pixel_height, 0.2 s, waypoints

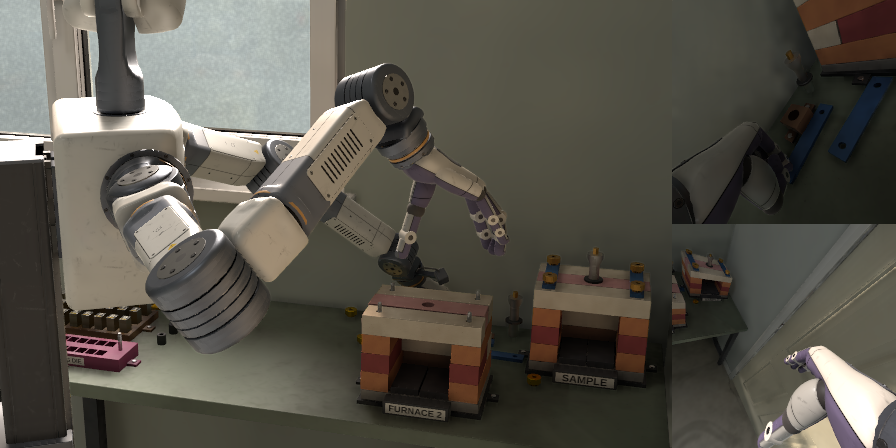R 142 405 1203, 0 100 0, 96 0 27, 96, tips 15 -12 123, 21 106 124, 4 106 125, -13 107 122, -28 104 102. L 219 875 2025, 1 100 0, -70 1 -71, 0, tips 21 -44 80, 18 -48 125, 6 -44 74, -10 -40 66, -22 -39 60. Base. Camera 896, 0 30 95, 100 0 0

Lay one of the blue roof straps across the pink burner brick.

R447245491500500500500t500500500 L427330016500500501500t500500500i500499500m500500501r500500500l500500501 B500500500
